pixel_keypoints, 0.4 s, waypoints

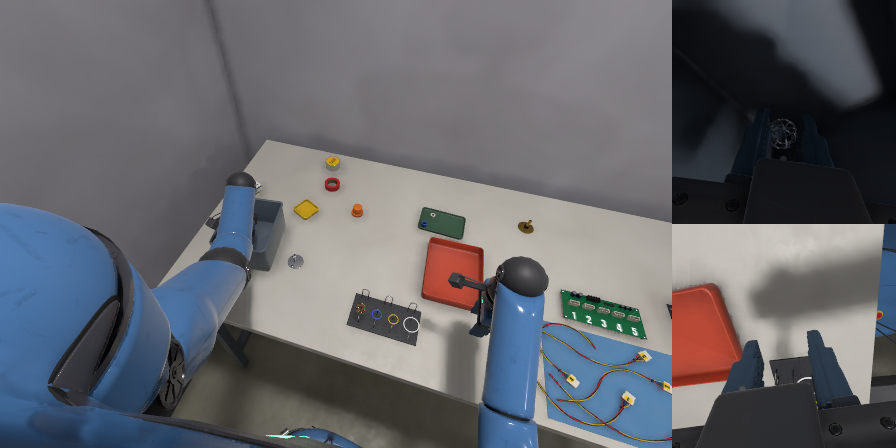R 325 224 742, 2 58 81, -30 78 -55, 42. L -297 61 998, -21 72 66, 57 64 -52, 27. Base. Camera 862, 0 -63 -78

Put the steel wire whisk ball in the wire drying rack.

R660613500 L404449425408504435403492434 B500500500
